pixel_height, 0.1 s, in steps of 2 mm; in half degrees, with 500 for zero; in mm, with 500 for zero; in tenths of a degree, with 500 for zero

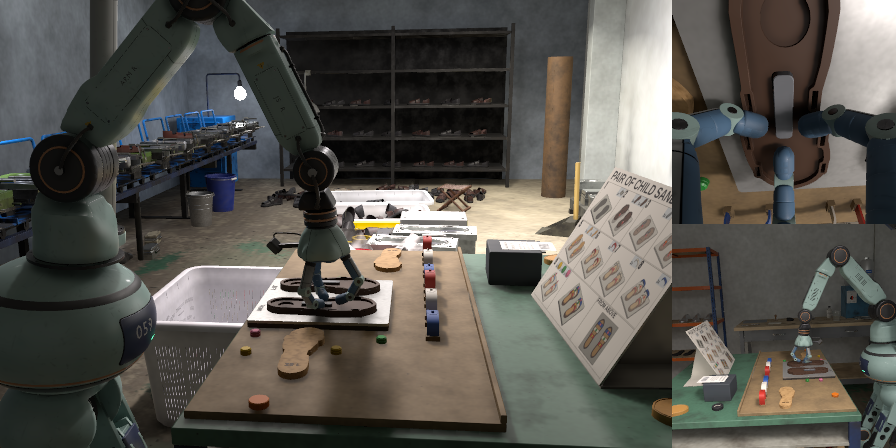R -19 401 1185, 7 100 3, 62 -7 78, 27, tips 0 -23 132, 18 11 133, -18 10 132. Base. Camera 1299, 0 21 98, 100 1 0

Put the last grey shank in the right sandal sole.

R328301451500500500502t500498501i499500500m500500500 B500500500
